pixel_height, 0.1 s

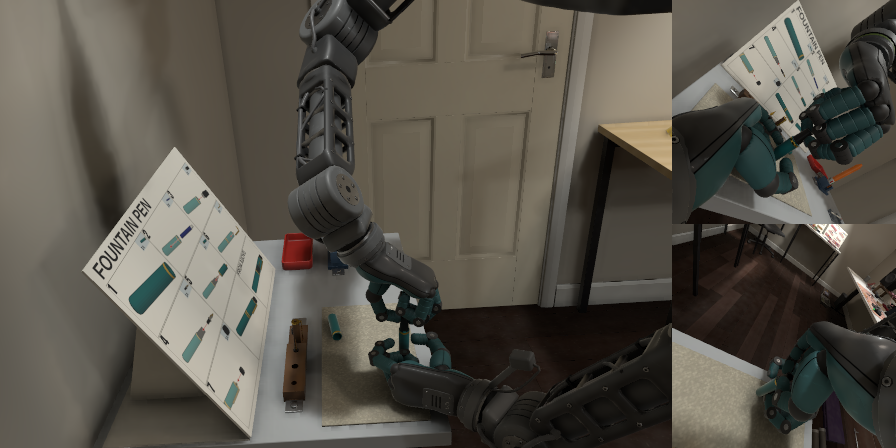R 71 481 641, -3 100 1, 99 3 -11, 1, tips 18 34 106, 19 56 109, 7 45 63, -10 43 56. L 66 514 656, -19 0 98, 98 -1 19, 12, tips 18 -28 106, 18 -66 108, 6 -43 74, -10 -40 66. Base. Camera 559, -2 44 90, 100 6 0

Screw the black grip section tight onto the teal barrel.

R404325078498500499499t500509495i502489493m500500500r500500500 L400336046t500500500i500500500m500500500r500500500 B500500500
